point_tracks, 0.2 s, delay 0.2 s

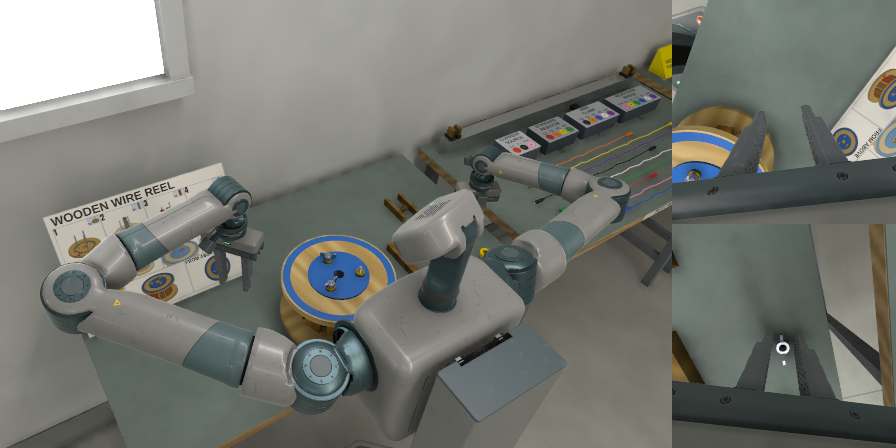R 413 4 1838, -8 72 69, 99 -5 17, 29. L -234 133 1344, -8 72 69, -95 -27 18, 48. Base. Camera 2115, 8 -72 -69
0: (474.7, 196.0, 1.755)
1: (458.0, 224.7, 1.834)
2: (472.6, 223.9, 1.842)
10: (231.6, 244.5, 1.261)
11: (220.7, 276.2, 1.350)
12: (247.5, 284.5, 1.338)
base: (0.000, 0.000, 0.000)

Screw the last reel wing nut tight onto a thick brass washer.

0: (474.6, 198.2, 1.753)
1: (458.0, 226.8, 1.832)
2: (472.5, 226.1, 1.840)
10: (231.4, 244.5, 1.261)
11: (220.7, 276.1, 1.350)
12: (247.5, 284.5, 1.338)
